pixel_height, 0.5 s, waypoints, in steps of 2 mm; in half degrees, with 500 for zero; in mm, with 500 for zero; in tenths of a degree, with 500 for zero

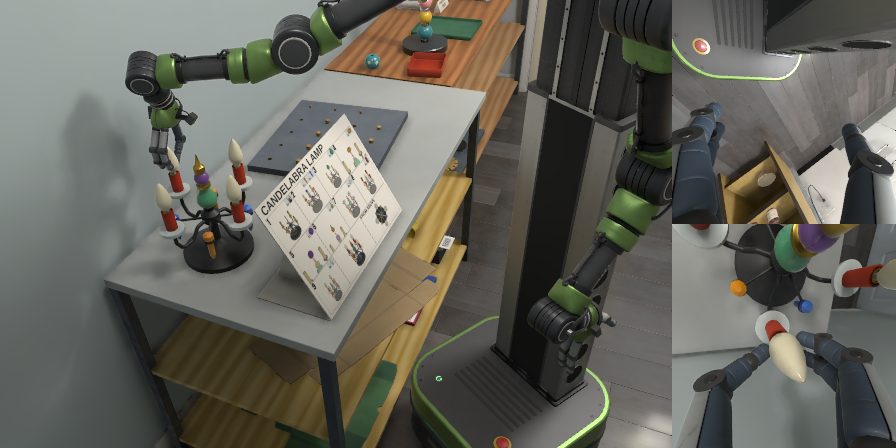R -464 797 1286, -8 97 -25, -30 -26 -92, 26, tips 0 -22 145, 12 21 147, -12 21 146. L 498 1145 942, 33 92 21, 78 -39 49, 126, tips 0 75 145, 12 -74 147, -12 -74 147. Base. Camera 1810, -5 62 78, 100 7 0

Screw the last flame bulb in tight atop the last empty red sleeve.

R170160507500554500485t500519494i500485495m500488496 L588343333 B500500500
